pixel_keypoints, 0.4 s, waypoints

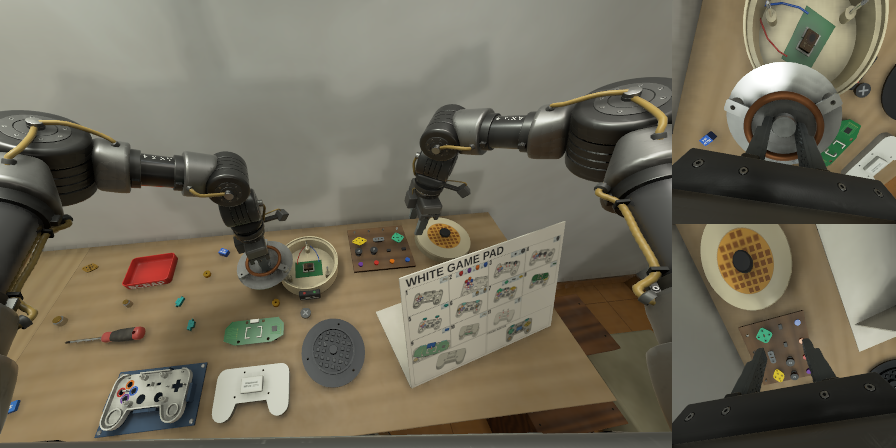R 227 -3 718, 2 65 76, 7 76 -65, 50. L -200 101 698, 2 65 76, 38 70 -61, 32. Base. Camera 701, -2 -65 -76

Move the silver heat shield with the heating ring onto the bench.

R590450499 L382527487399570503398561475 B500500500
